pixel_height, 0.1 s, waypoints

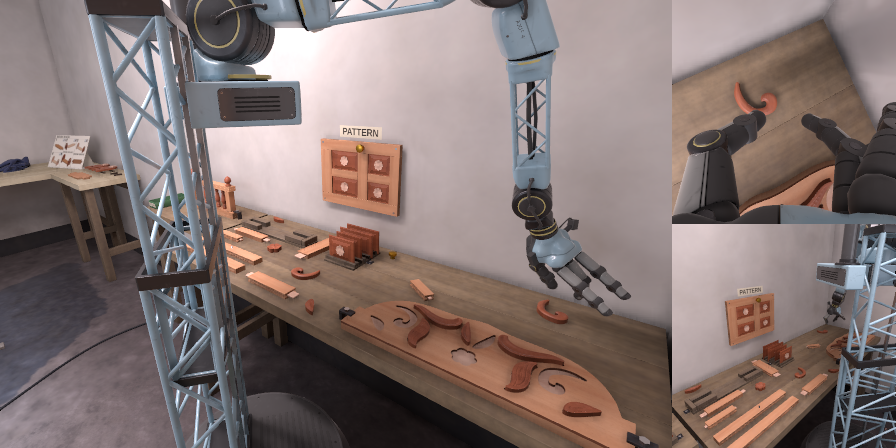R 577 481 797, 47 88 4, 33 -14 -93, 49, tips 0 -37 176, 30 124 157, 0 35 178, -30 125 157. Camera 584, -1 35 94, 100 2 0

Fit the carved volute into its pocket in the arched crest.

R565288083504507522501t500500500m500500500r500500500
